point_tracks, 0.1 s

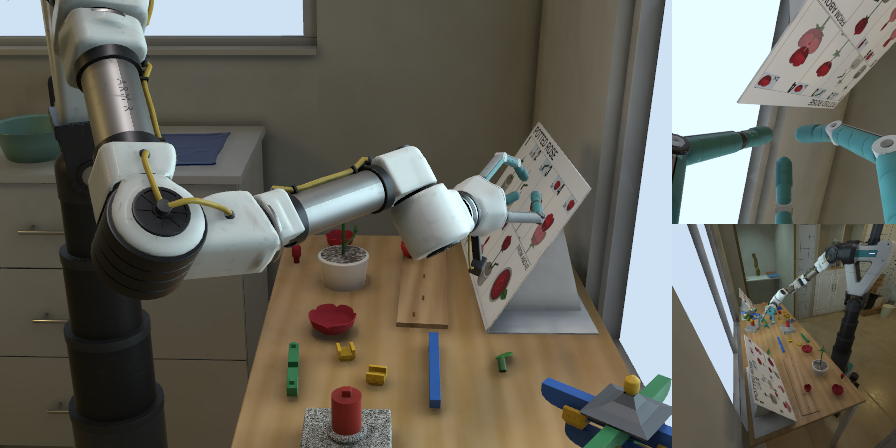R 287 -52 1262, 58 -18 79, -75 -50 44, 24, tips 0 -18 200, 16 9 200, -16 9 200. Base. Camera 699, -1 -93 -37
0: (488.4, 201.4, 1.167)
1: (534.8, 195.8, 1.252)
2: (510.7, 182.0, 1.271)
3: (0.000, -0.018, 0.200)
4: (0.016, 0.009, 0.200)
5: (-0.016, 0.009, 0.200)
base: (0.000, 0.000, 0.000)

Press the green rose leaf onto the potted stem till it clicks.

0: (490.4, 226.5, 1.142)
1: (528.0, 233.3, 1.238)
2: (500.5, 225.8, 1.258)
